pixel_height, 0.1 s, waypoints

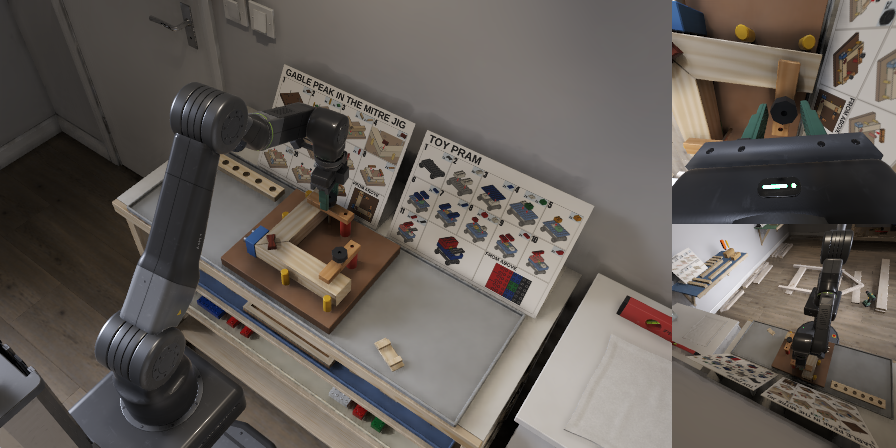R -15 1091 1035, -1 100 1, 42 0 91, 46. Base. Camera 1226, 0 75 66, 100 0 0

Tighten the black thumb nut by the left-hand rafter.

R328197135500426499500 B500500500
